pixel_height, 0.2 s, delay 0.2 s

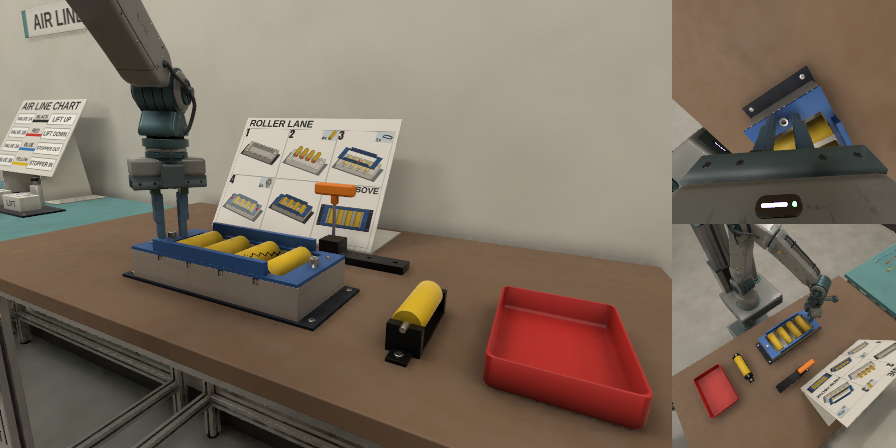R -274 171 638, -1 100 0, 82 1 57, 23. Base. Camera 239, 1 24 97, 100 -2 0

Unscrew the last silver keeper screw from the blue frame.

R171229069499616500500 B500500500
